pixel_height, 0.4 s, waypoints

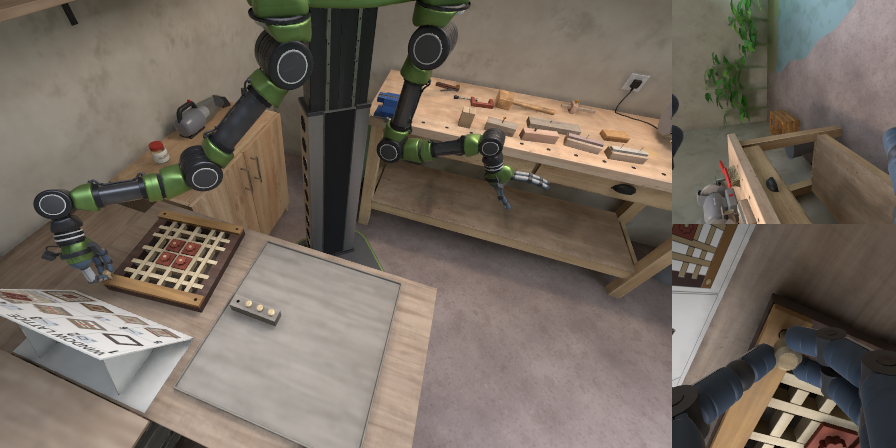R -641 803 494, 2 100 6, -29 -5 96, 7, tips 0 -13 144, 12 9 145, -12 12 146. L 687 733 799, 81 42 -41, -37 91 19, 126, tips 0 75 145, 12 -74 147, -12 -74 147. Base. Camera 882, 3 75 66, 100 -4 0

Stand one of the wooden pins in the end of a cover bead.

R105274068500500500493t500511496i500492497m500486493 L524195149i500500500m500500500 B500500500
